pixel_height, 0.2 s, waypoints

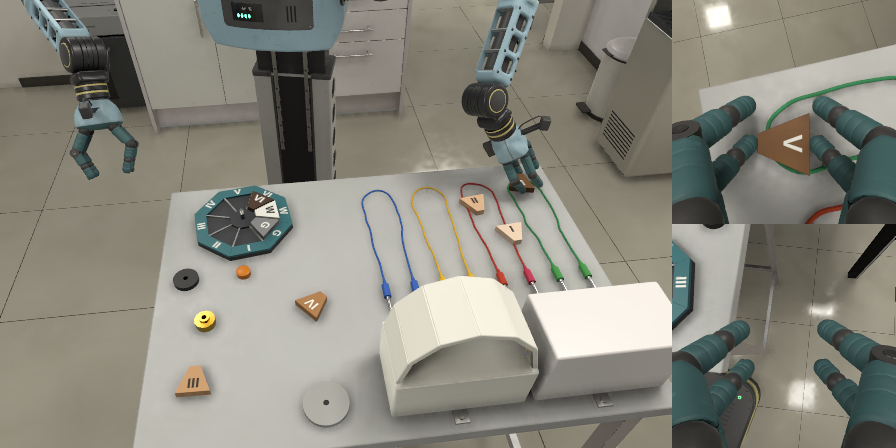R -458 676 825, 13 83 -55, -97 0 -23, 52, tips 19 -34 131, 19 34 131, -19 34 131, -19 -34 131. L 410 758 889, 57 82 -8, -13 0 -99, 43, tips 19 30 131, 19 -30 131, -19 -30 131, -19 30 131. Base. Camera 786, -1 71 70, 100 1 0

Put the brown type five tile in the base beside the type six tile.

R109168110500500500501t500500500i500501500m500500500r500500500 L527175028500500500462t500483495i500526492m500527492r500473492 B500500500
